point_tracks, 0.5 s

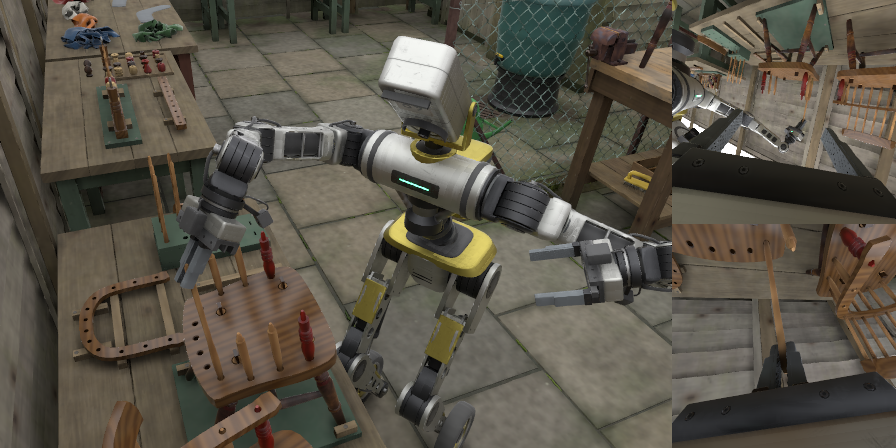R -239 86 870, -43 89 13, 67 42 -61, 9. L 354 90 946, -93 14 34, -21 56 -80, 110. Base. Camera 1089, 3 -81 -58
0: (215.8, 209.9, 0.855)
1: (180.7, 272.8, 0.879)
2: (189.8, 281.4, 0.861)
10: (614.9, 267.3, 0.905)
11: (542.1, 300.4, 0.894)
12: (535.4, 252.4, 0.998)
base: (0.000, 0.000, 0.000)

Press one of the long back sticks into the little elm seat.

0: (213.4, 208.8, 0.850)
1: (180.5, 273.4, 0.873)
2: (187.0, 279.5, 0.861)
10: (614.4, 267.9, 0.904)
11: (541.6, 301.1, 0.894)
12: (534.9, 252.9, 0.997)
